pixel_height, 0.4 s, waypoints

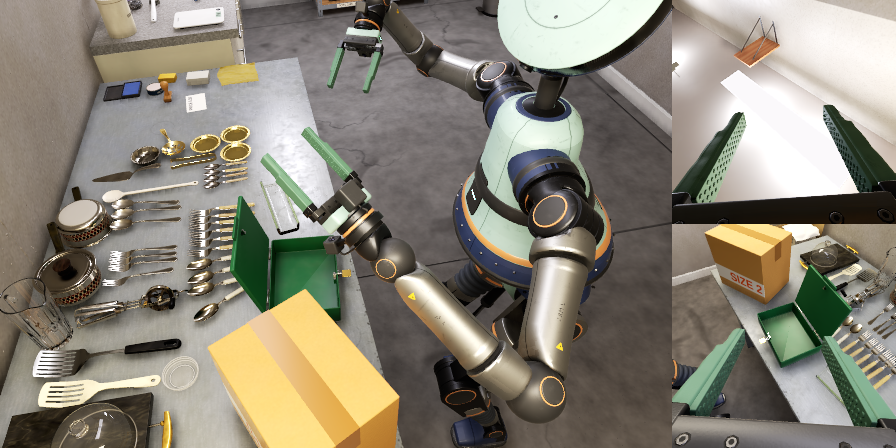R -1 594 1056, -32 54 -78, -91 5 41, 80. L -93 446 611, -65 -53 55, -62 -6 -79, 80. Camera 1018, -4 71 71, 100 5 0

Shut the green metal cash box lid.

R348084424500500500500 L266165472449498468500
